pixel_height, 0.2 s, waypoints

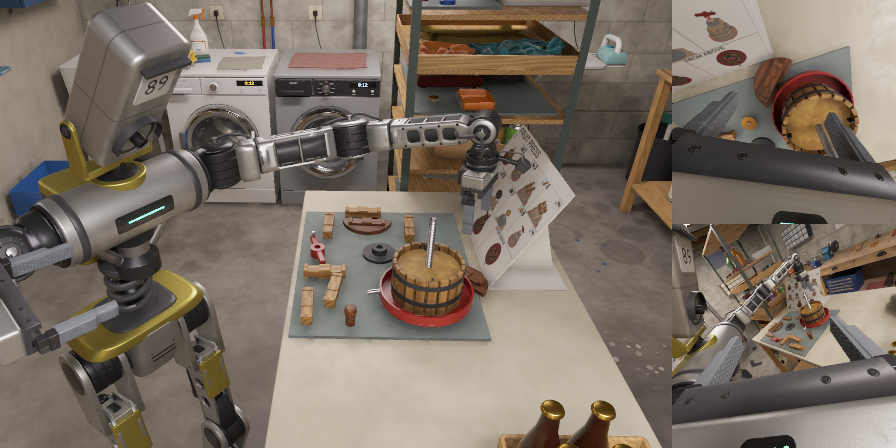R -321 423 546, 69 7 72, 68 25 -69, 110. L 313 626 1035, 5 100 -4, -53 0 -85, 110. Base. Camera 836, 0 53 85, 100 0 0

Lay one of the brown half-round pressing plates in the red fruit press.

L475219191503534504500 B500500500
